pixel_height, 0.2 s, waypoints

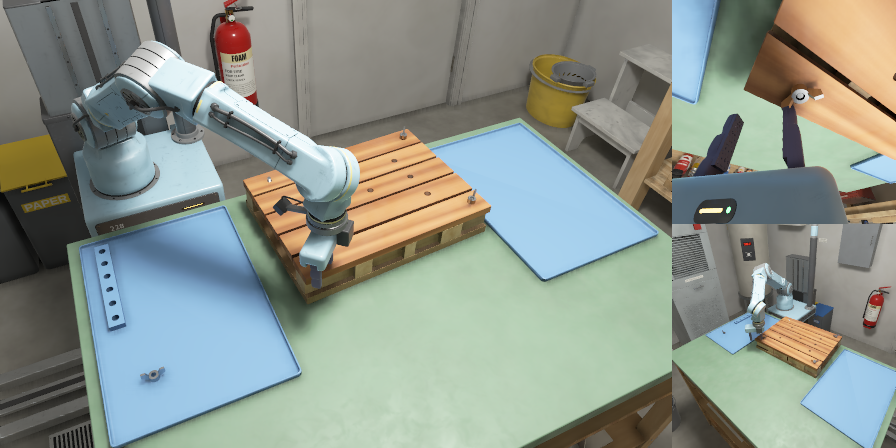R -14 720 659, -1 100 0, 31 0 95, 49. Base. Camera 821, 0 69 72, 100 0 0

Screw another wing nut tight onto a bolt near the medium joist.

R310251101500500500500 B500501500
